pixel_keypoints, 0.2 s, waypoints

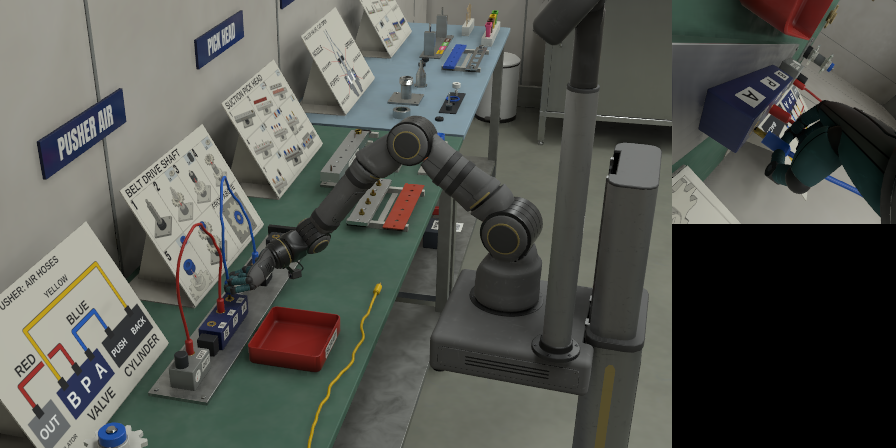R -235 126 1946, -95 23 22, -10 44 -89, 3, tips 16 28 90, 15 48 91, 5 38 52. Camera 1058, -2 -90 -44

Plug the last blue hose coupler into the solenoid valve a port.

R441572501389588500388594503t501510496i502490494m500500500
